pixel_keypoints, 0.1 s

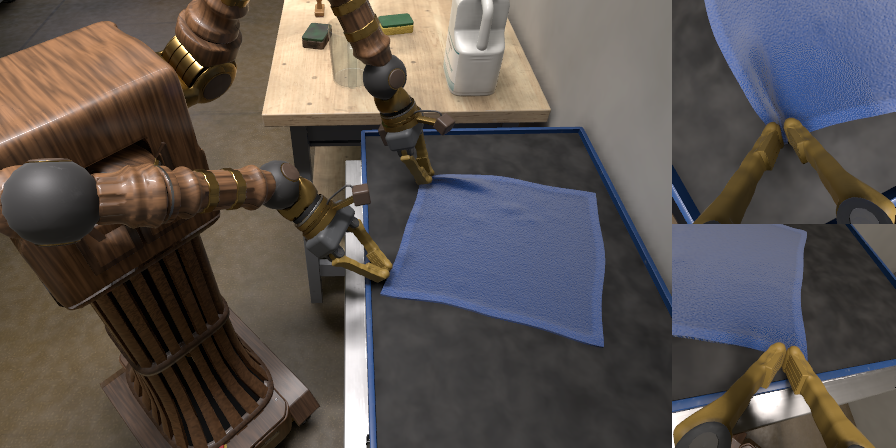R 70 72 787, 75 62 24, -37 69 -62, 0. L 166 -93 940, 41 71 57, -34 70 -63, 4. Camera 1613, -3 -68 -74

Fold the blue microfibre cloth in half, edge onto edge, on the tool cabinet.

R486493493546552502540576491 L565347501585431503588422499
